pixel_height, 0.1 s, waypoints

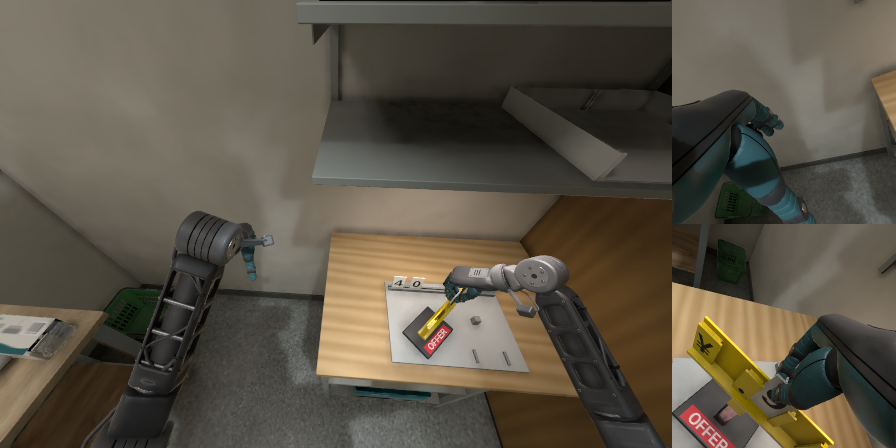R 339 607 293, 1 100 -3, -81 3 59, 0, tips 15 39 125, 20 55 125, 3 51 125, -13 47 122. L -213 467 336, 0 100 0, 28 0 -96, 96, tips 15 12 123, 21 -106 124, 4 -106 125, -13 -107 122. Base. Camera 859, 0 72 69, 100 0 0

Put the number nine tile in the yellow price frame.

R453297251500500501505t500497500i500505500m500505501r500505500 L251256390 B500500500
